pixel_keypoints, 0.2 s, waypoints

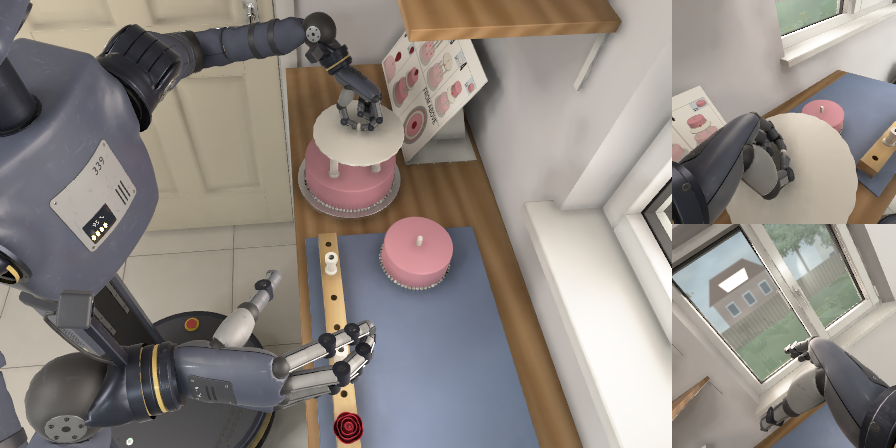R -21 80 483, 63 -49 61, 78 38 -50, 96, tips 15 -12 123, 21 106 124, 4 106 125, -13 107 122, -28 104 102. L 52 -202 1087, -6 87 50, -97 -16 17, 0, tips 17 -34 106, 19 -55 108, 6 -44 64, -10 -42 58, -22 -41 52. Base. Camera 980, 2 -57 -82

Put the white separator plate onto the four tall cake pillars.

R384750500t500500500 L522270522515352520521352521t501497499i501504498m500500500r500500500l501501501 B500500500
